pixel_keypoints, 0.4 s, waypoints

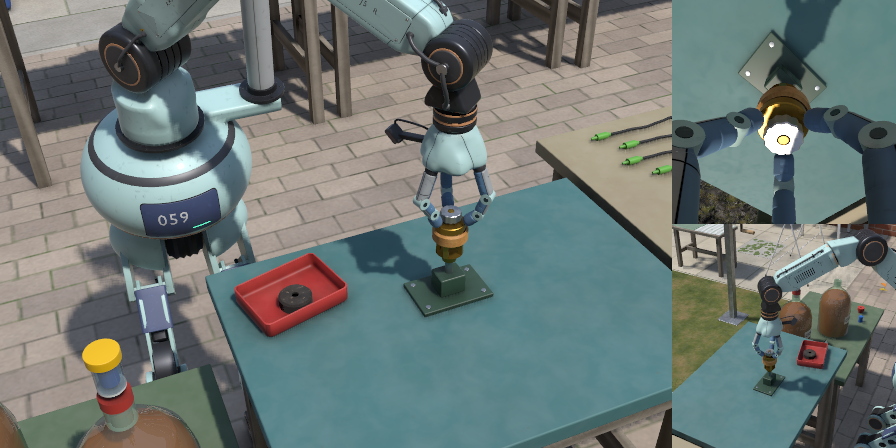R 170 -18 1203, 5 80 60, 83 -37 41, 37, tips 0 -27 146, 23 13 146, -23 13 147. Camera 871, -5 -80 -60

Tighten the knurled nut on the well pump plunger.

R616377500615495494612466506t500504500i496498500m505497499
